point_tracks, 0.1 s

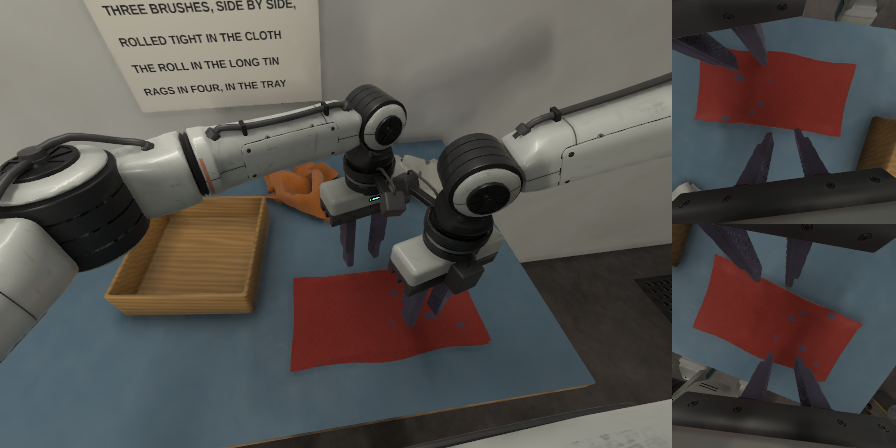R 134 134 466, 1 69 72, 92 -30 27, 38. L 45 53 542, 1 69 72, -92 29 -27, 39. Base. Head -10 50. Camera 520, 0 -64 -76
0: (439.8, 263.1, 0.380)
1: (405.4, 316.3, 0.458)
2: (436.5, 302.4, 0.474)
10: (364.4, 203.3, 0.455)
11: (345.1, 257.5, 0.534)
12: (374.5, 247.2, 0.550)
base: (0.000, 0.000, 0.000)
head: (-0.177, 0.871)

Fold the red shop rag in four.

0: (427.7, 282.1, 0.374)
1: (392.9, 328.1, 0.458)
2: (427.2, 318.3, 0.468)
10: (374.6, 208.7, 0.458)
11: (352.7, 258.4, 0.542)
12: (383.7, 251.0, 0.553)
head: (-0.179, 0.871)
